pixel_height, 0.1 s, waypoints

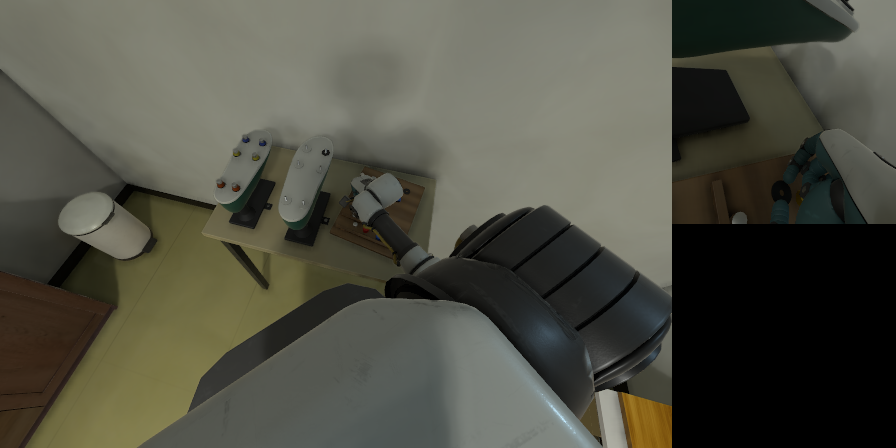R 74 752 495, 0 100 0, -33 -1 94, 9, tips 17 30 106, 18 64 109, 6 44 65, -10 41 58, -22 41 52. Base. Head -33 61. Camera 785, 0 88 48, 100 0 0

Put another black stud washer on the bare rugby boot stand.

R356196060499502500491t500502499i501495498m500500501r500500500l501499501 B500500500 E501500
